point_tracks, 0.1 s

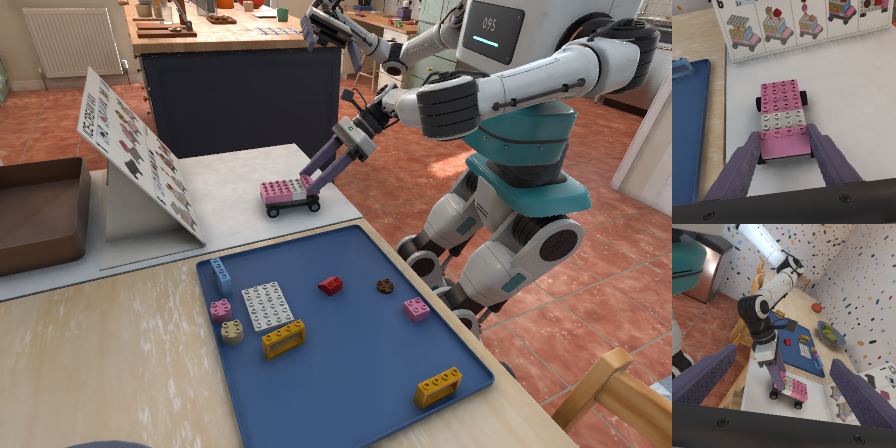R -2 -426 968, 15 80 -59, -85 -20 -49, 128. L -62 -102 902, -72 67 17, -33 -55 77, 63. Camera 1233, 5 -82 -57
0: (327.9, 31.1, 1.038)
1: (358.3, 66.6, 1.004)
2: (308.6, 42.2, 0.931)
10: (345.8, 143.8, 0.882)
11: (304.2, 171.9, 0.934)
12: (314.0, 188.1, 0.871)

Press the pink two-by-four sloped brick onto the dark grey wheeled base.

0: (327.8, 31.1, 1.038)
1: (358.2, 66.6, 1.004)
2: (308.6, 42.2, 0.931)
10: (345.3, 144.9, 0.884)
11: (304.3, 173.7, 0.932)
12: (313.0, 188.1, 0.876)
